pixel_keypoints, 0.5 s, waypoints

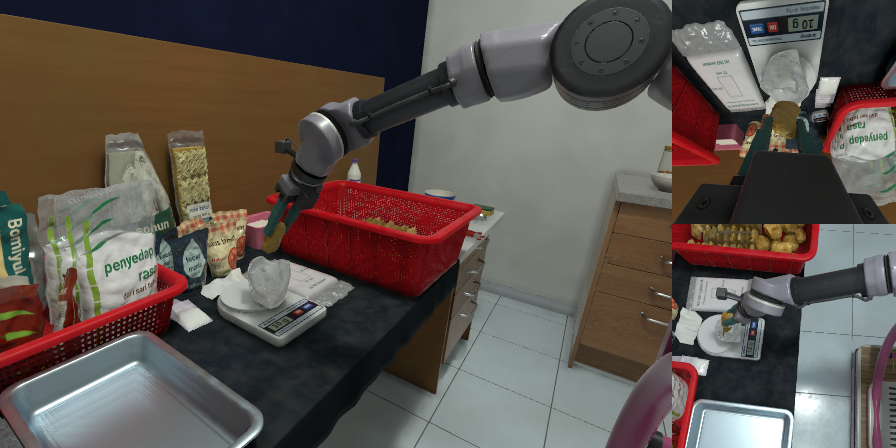R -123 10 788, -46 67 59, -71 13 -70, 29. Camera 472, 5 -95 -31

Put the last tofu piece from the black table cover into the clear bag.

R459450505446509502429514509
